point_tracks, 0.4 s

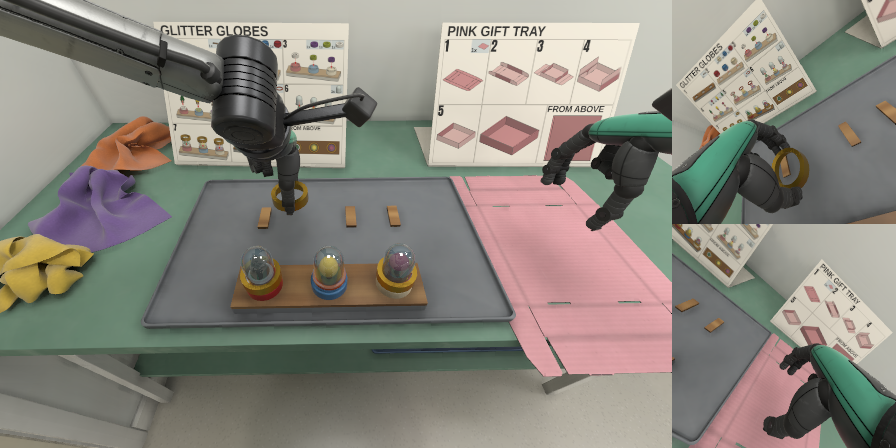R 310 -36 365, 0 68 74, -5 -74 67, 69, tips 15 5 124, 24 89 125, 6 89 126, -10 40 66, -22 40 59. L -74 -52 446, 0 68 73, 14 73 -67, 50, tips 15 -12 124, 24 -78 125, 6 -78 125, -10 -43 56, -22 -42 51. Base. Head 0 35. Camera 417, 0 -68 -74
0: (650.2, 103.8, 0.277)
1: (597.4, 220.3, 0.335)
2: (554.0, 174.0, 0.395)
3: (0.015, 0.005, 0.124)
4: (0.024, 0.089, 0.125)
5: (0.006, 0.089, 0.126)
6: (-0.010, 0.040, 0.066)
7: (-0.022, 0.040, 0.059)
10: (276.7, 118.0, 0.358)
11: (288.6, 205.5, 0.422)
12: (287.4, 176.5, 0.469)
13: (0.015, -0.012, 0.124)
14: (0.024, -0.078, 0.125)
15: (0.006, -0.078, 0.125)
16: (-0.010, -0.043, 0.056)
17: (-0.022, -0.042, 0.051)
base: (0.000, 0.000, 0.000)
head: (-0.002, 0.612)

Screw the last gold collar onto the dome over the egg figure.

0: (649.9, 103.8, 0.277)
1: (597.2, 220.2, 0.335)
2: (553.8, 173.9, 0.395)
3: (0.015, 0.004, 0.124)
7: (-0.021, 0.040, 0.059)
10: (295.6, 126.5, 0.306)
11: (319.3, 215.9, 0.381)
12: (290.5, 198.5, 0.406)
13: (0.017, -0.031, 0.122)
14: (0.022, -0.068, 0.124)
15: (0.006, -0.069, 0.123)
16: (-0.011, -0.042, 0.056)
head: (-0.004, 0.614)
